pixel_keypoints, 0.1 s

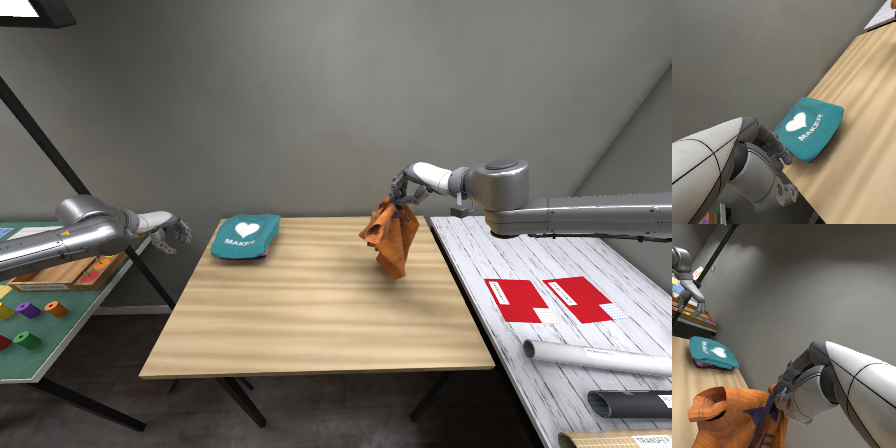R 162 -62 623, -31 44 84, -58 -79 20, 0, tips 18 49 132, 25 62 135, 6 60 135, -12 56 132. L -467 62 719, -1 70 71, -35 66 -66, 28, tips 15 -29 135, 25 -73 136, 7 -73 136, -12 -73 131. Base. Camera 676, 0 -76 -65

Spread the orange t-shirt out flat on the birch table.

R577433531553479524549470525t502520491i497483493m500493497 L322486500335541496350519504t500500500i500500500m500500500r500501500 B500500500
